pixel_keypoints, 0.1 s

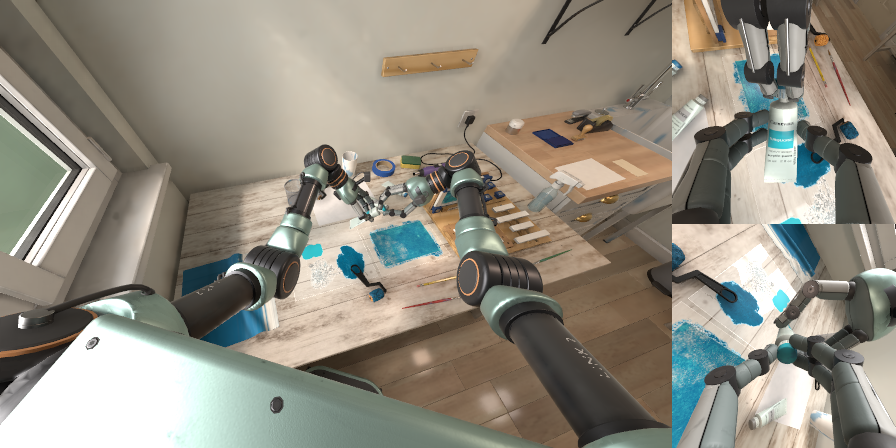R 154 -49 703, -76 41 51, -59 -76 -27, 11, tips 0 -13 145, 12 14 146, -12 15 146. L 109 -34 723, 64 58 50, -9 70 -71, 28, tips 0 21 146, 12 -22 146, -12 -24 146. Base. Head 14 52. Camera 726, 0 -61 -79

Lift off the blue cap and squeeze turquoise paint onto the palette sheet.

R584448499548480491546472506t500510496i500494498m500491497 L510446499533488507532477492t500487496i500510497m500510497 B500500500
